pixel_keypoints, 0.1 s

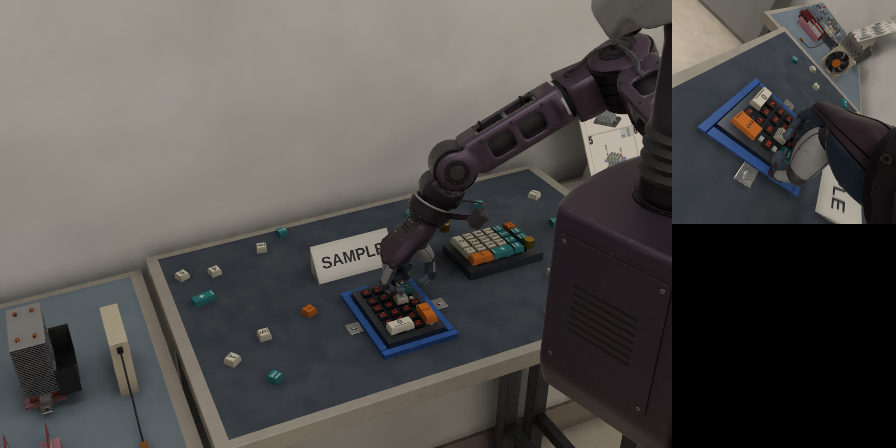R 112 99 1216, 17 81 56, -91 35 -22, 11, tips 14 23 91, 14 56 92, 6 37 62, -8 34 55, -18 33 50. Base. Camera 758, -4 -85 -52

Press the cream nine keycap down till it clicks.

R564512506581603505565612506t500500500i500500500m500500500r500500499l501500499 B500500500
